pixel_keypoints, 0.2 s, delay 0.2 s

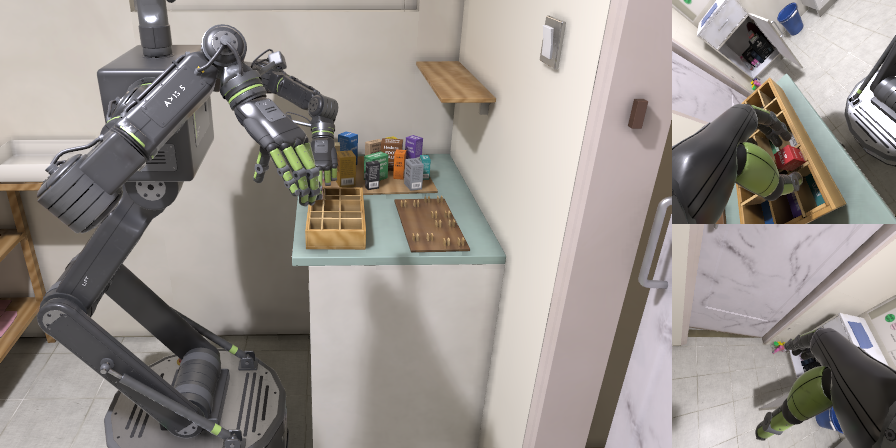R -79 -62 931, -1 90 45, 80 27 -54, 96, tips 15 -12 123, 21 106 124, 4 106 125, -13 107 122, -28 104 102. L -50 -90 1586, 2 88 48, 4 -48 88, 43, tips 15 -18 124, 23 -75 125, 6 -75 125, -10 -40 66, -21 -39 60. Base. Camera 708, 0 -89 -45

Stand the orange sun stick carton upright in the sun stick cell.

R447329500t500500500 L482367495482423497484439493t500500500i500500500m499500500r500500500l500500500
